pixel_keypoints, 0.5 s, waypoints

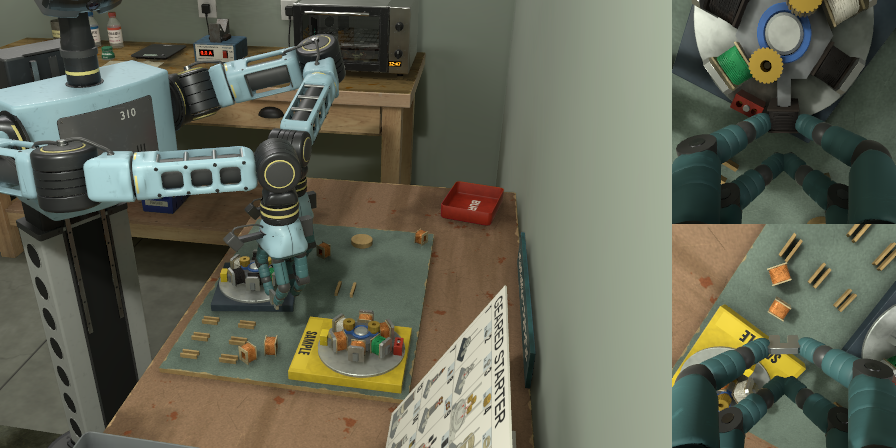R -85 108 1119, 1 89 46, -48 -40 78, 18, tips 19 -17 130, 19 17 131, -19 5 130, -19 -4 131. L -82 59 1330, 1 89 46, -47 -41 78, 16, tips 19 16 129, 19 -17 131, -19 -5 130, -19 5 130. Base. Camera 733, -1 -89 -46

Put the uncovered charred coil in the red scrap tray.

R444500500450602506445592495t500528486i500456466m500462464r500541462 L473415499471498494477504503t500472484i500544467m500538466r500462466 B500500500
